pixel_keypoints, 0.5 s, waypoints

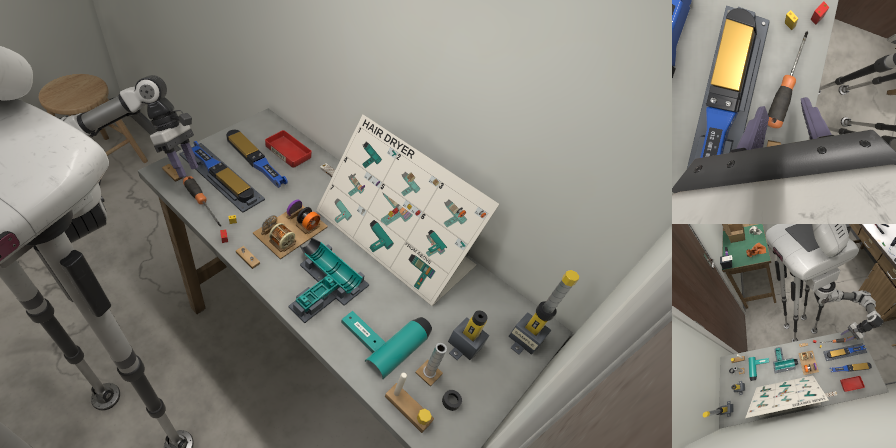R -410 -153 1349, 30 87 40, -34 49 -81, 47. Base. Camera 1021, 7 -66 -75

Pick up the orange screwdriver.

R332355521361409494340422512 B500500500
